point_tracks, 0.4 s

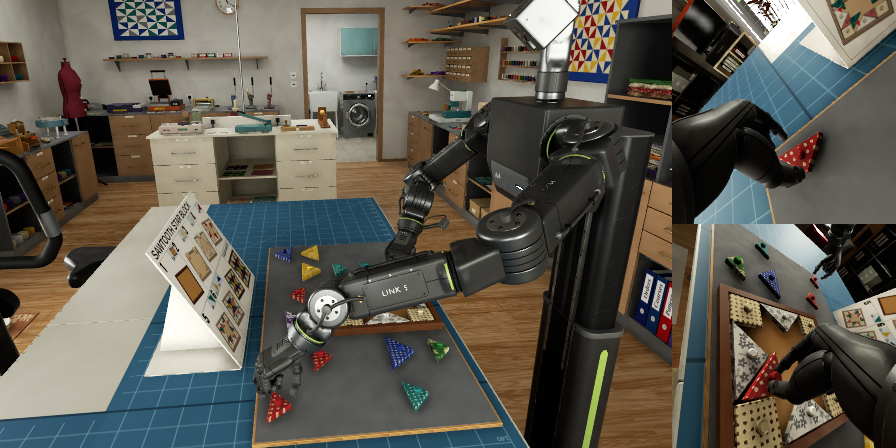R 171 136 1205, 2 94 34, -56 29 -78, 4, tips 13 26 105, 14 48 106, 5 38 54, -9 35 49, -18 34 44. L -101 292 827, 2 94 34, 99 -5 9, 24, tips 13 -14 104, 13 -65 105, 5 -36 62, -8 -34 55, -18 -33 49. Base. Camera 597, -2 -94 -33
0: (404.1, 232.4, 1.164)
1: (404.7, 274.8, 1.215)
2: (400.4, 278.4, 1.196)
3: (0.013, 0.026, 0.105)
4: (0.014, 0.048, 0.106)
5: (0.005, 0.038, 0.054)
6: (-0.009, 0.035, 0.049)
7: (-0.018, 0.034, 0.044)
10: (272.9, 331.2, 0.786)
11: (289.8, 389.8, 0.829)
12: (264.4, 391.8, 0.825)
13: (0.013, -0.014, 0.104)
14: (0.013, -0.065, 0.105)
15: (0.005, -0.036, 0.062)
16: (-0.008, -0.034, 0.055)
17: (-0.018, -0.033, 0.049)
base: (0.000, 0.000, 0.000)

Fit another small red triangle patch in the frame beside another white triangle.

0: (404.2, 233.4, 1.168)
1: (403.6, 276.4, 1.214)
2: (400.0, 279.2, 1.199)
3: (0.014, 0.035, 0.102)
4: (0.016, 0.038, 0.102)
10: (273.4, 332.6, 0.788)
11: (288.1, 391.3, 0.830)
12: (266.7, 393.0, 0.827)
13: (0.013, -0.019, 0.104)
14: (0.013, -0.061, 0.105)
15: (0.005, -0.037, 0.062)
17: (-0.018, -0.033, 0.050)
